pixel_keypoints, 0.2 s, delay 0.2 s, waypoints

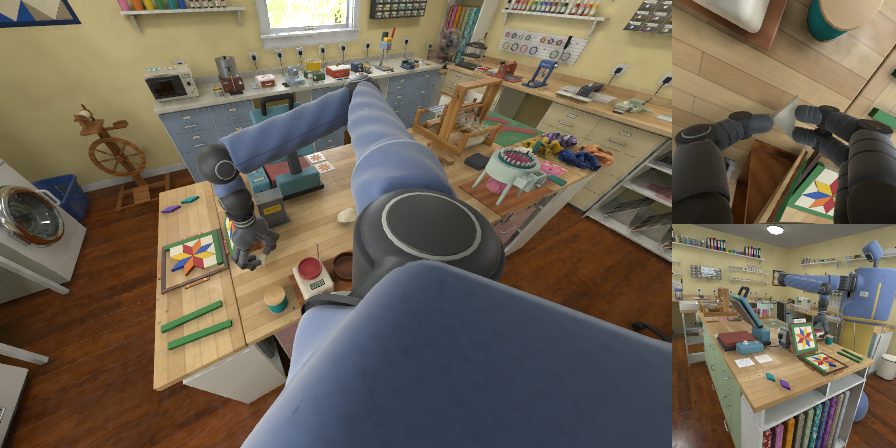R -253 113 762, 1 67 74, -65 57 -51, 23, tips 0 -24 159, 15 22 160, -15 21 161. Base. Head -63 47. Camera 720, 0 -68 -74

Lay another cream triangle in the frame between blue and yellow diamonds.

R394525470410554468403562478t500504498i500498499m500496500 B500500500 E501500
